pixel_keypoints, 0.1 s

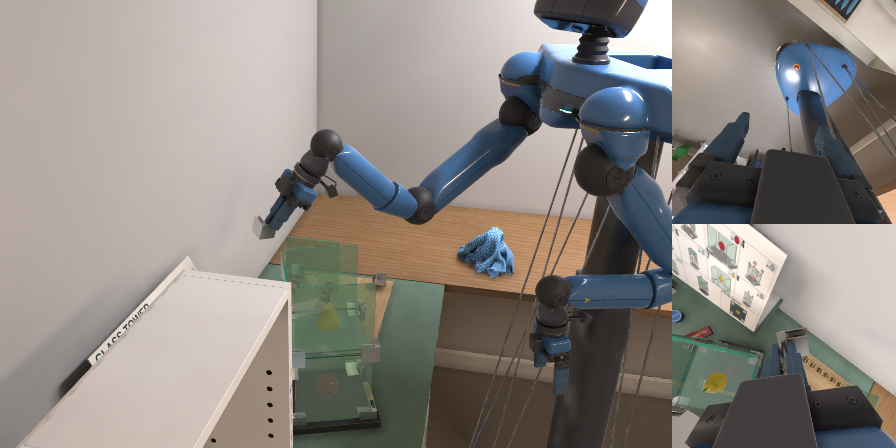R -148 -4 1561, -57 79 25, -51 -57 64, 11. L 495 350 1522, 10 90 41, -14 -40 91, 94. Base. Camera 1060, 2 -92 -40

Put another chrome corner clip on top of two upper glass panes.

R462429463435494467432487465 L713659500701702500722746500 B500500500
